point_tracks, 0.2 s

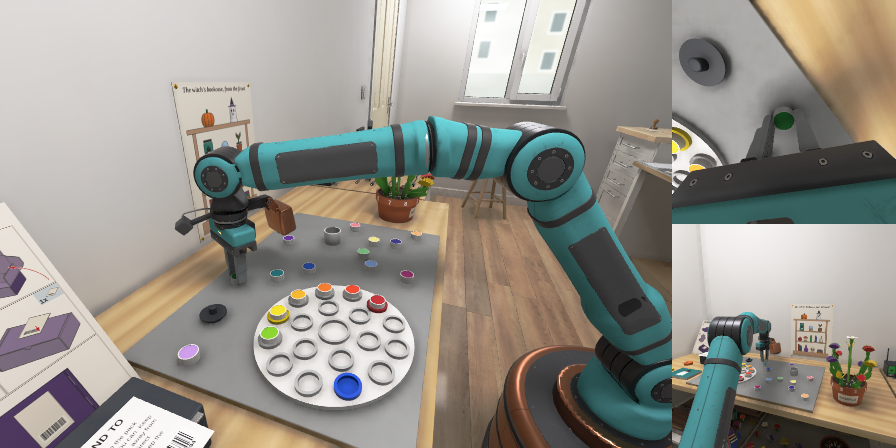R -212 107 673, -2 91 42, -68 -32 66, 28. Camera 417, 2 -91 -42
0: (229.7, 222.0, 0.623)
1: (241.9, 277.4, 0.657)
2: (231.3, 268.0, 0.689)

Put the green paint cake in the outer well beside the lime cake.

0: (229.4, 217.5, 0.619)
1: (238.4, 270.7, 0.663)
2: (234.0, 266.9, 0.676)
